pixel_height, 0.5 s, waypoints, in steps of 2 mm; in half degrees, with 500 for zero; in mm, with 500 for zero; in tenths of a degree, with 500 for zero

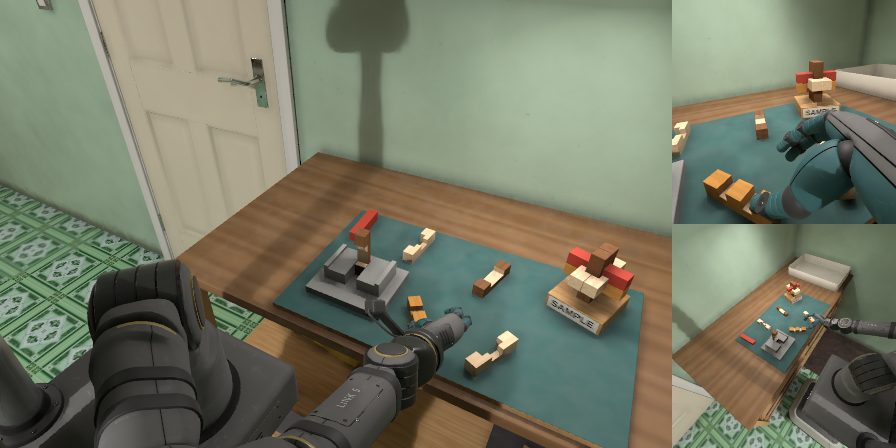R 131 565 517, -7 63 77, 97 -13 20, 47, tips 13 9 105, 18 69 105, 4 69 105. Base. Camera 1462, -2 58 81, 100 4 0

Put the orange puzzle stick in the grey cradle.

R428332438503515515499t500500500i500500500m500500500 B500500500
